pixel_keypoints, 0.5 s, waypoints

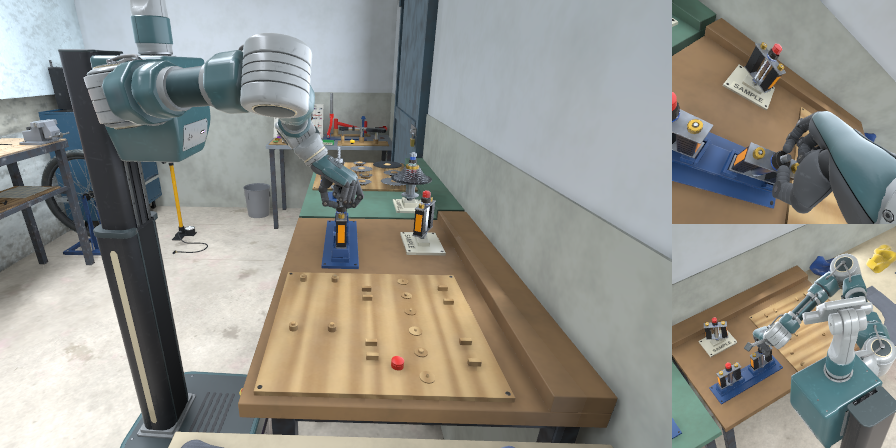R 13 -35 931, 0 93 38, 98 7 -16, 9, tips 14 30 107, 18 62 108, 6 45 63, -10 43 56, -22 42 51. Base. Camera 440, 1 -92 -38

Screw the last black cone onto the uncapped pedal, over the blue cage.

R505406502501478501508479501t506518490i503484491m500500500r500500500l500500500 B500500500
